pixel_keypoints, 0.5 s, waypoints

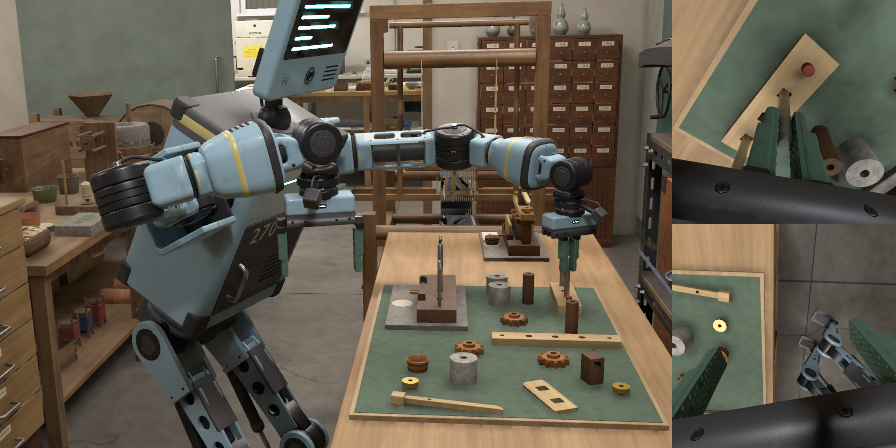R -24 69 1428, 3 97 24, -99 6 -12, 110. L 518 94 1929, 3 97 24, -95 10 -30, 12. Base. Camera 671, -3 -97 -24

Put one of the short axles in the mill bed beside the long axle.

R482455500 L729464496723544497731542495 B500500500
